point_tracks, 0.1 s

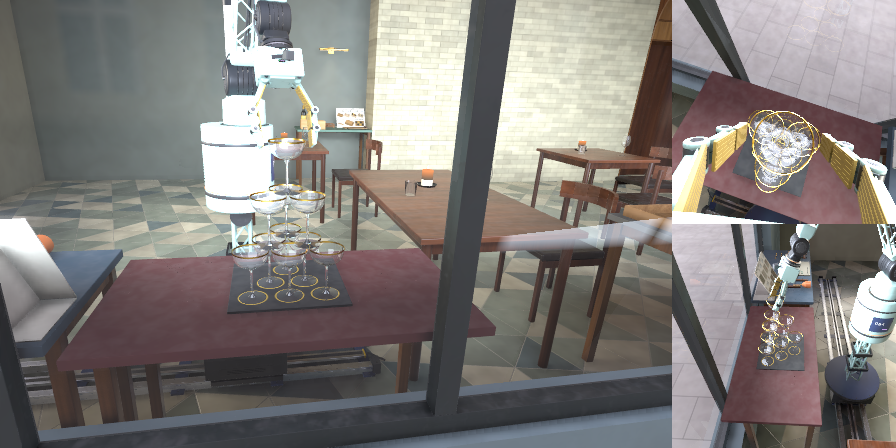R -131 -222 1109, 12 99 -6, -93 9 -35, 130. Base. Camera 1340, 3 -95 -31
0: (280.9, 96.2, 1.115)
1: (312.6, 139.4, 1.135)
2: (257.8, 140.6, 1.083)
base: (0.000, 0.000, 0.000)

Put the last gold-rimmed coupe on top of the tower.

0: (280.5, 92.6, 1.117)
1: (312.2, 135.9, 1.136)
2: (257.4, 136.9, 1.084)
